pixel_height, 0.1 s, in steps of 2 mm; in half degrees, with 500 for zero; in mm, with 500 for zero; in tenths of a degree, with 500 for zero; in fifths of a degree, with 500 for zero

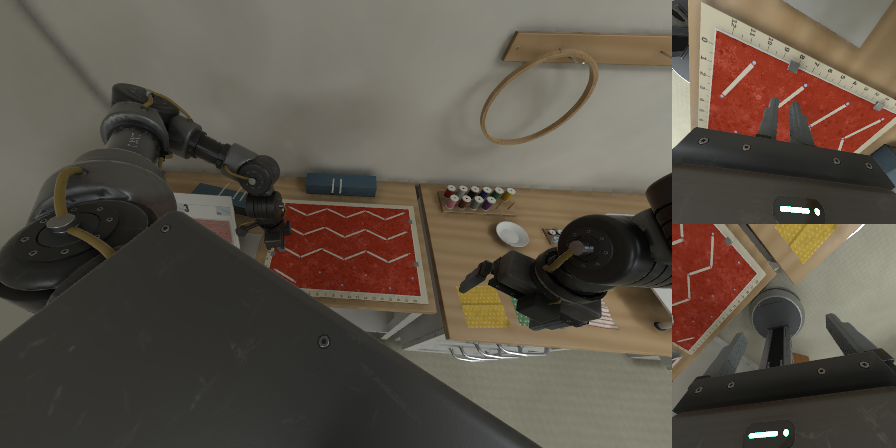R 292 412 105, 0 100 0, 85 0 -53, 110. L -177 645 351, 0 100 0, -11 0 99, 16. Base. Head 32 56. Camera 1520, 0 83 56, 100 0 0

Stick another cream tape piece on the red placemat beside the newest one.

R498303554 L281234442500450500500
